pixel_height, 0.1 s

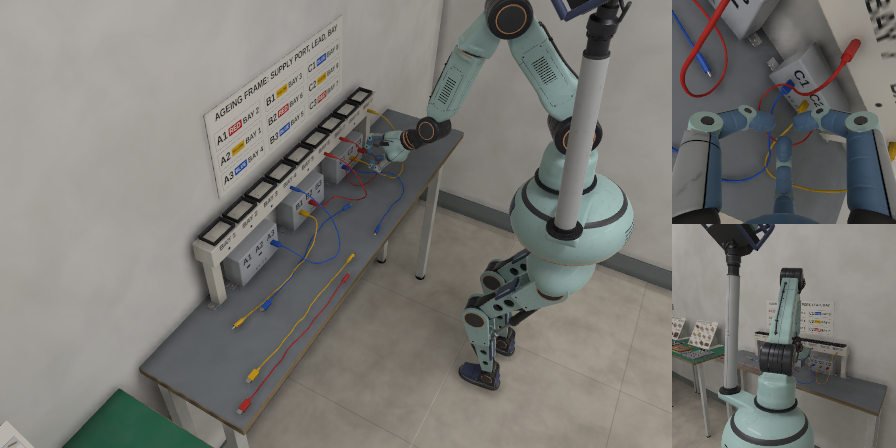R 110 1050 1395, -63 69 37, 23 -29 93, 21, tips 0 -19 133, 16 9 132, -16 9 132. Base. Camera 1178, 0 69 72, 100 0 0

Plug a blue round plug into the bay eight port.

R380153157500497499501t500500500i501500500m500500500 B500500500
